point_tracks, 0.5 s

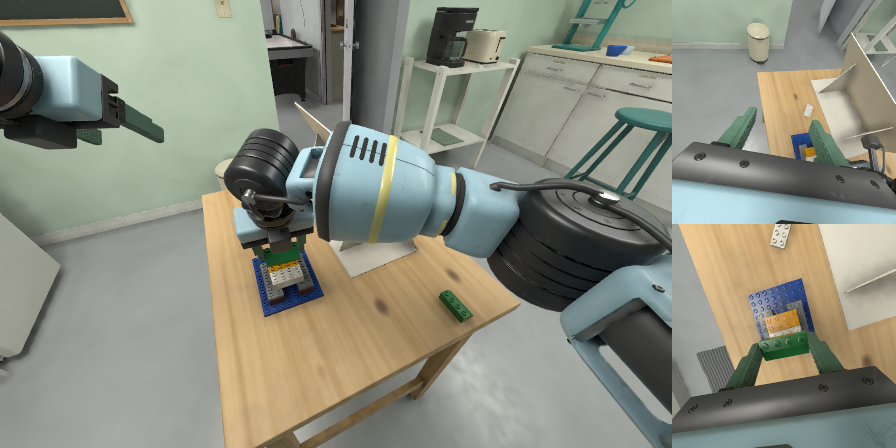R -103 46 468, -10 52 85, 94 -22 24, 63. L -286 -121 336, -3 1 100, 100 -5 3, 74. Base. Camera 478, 0 -74 -67
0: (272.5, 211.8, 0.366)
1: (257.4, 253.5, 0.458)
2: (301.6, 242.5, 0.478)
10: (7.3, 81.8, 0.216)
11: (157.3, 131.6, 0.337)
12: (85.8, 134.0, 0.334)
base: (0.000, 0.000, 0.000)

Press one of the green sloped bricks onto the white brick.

0: (277.2, 232.0, 0.396)
1: (263.8, 267.6, 0.487)
2: (300.2, 256.4, 0.508)
10: (8.1, 82.0, 0.216)
11: (157.7, 131.6, 0.338)
12: (86.2, 134.0, 0.335)
